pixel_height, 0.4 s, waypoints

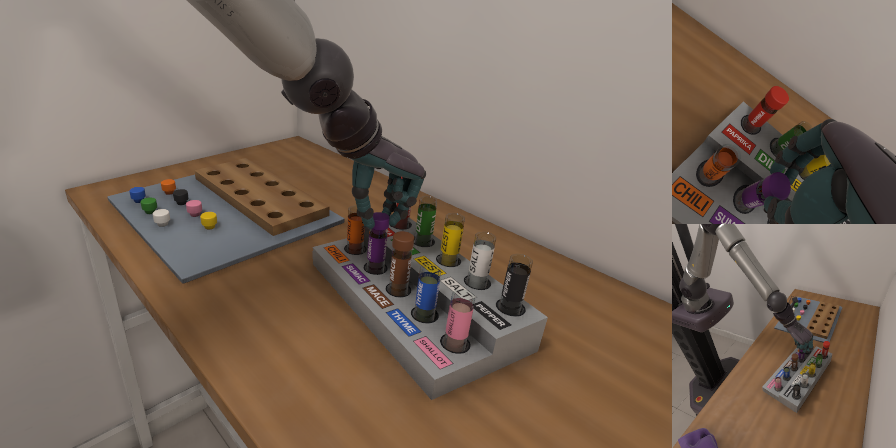R 69 317 599, 0 100 0, 83 0 55, 19, tips 16 27 124, 24 62 126, 6 61 125, -10 43 56, -22 42 51. Base. Camera 435, 1 48 88, 100 -2 0

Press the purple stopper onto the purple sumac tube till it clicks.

R380220112500500500484t505537483i496478490m499483492r500500500l500500500
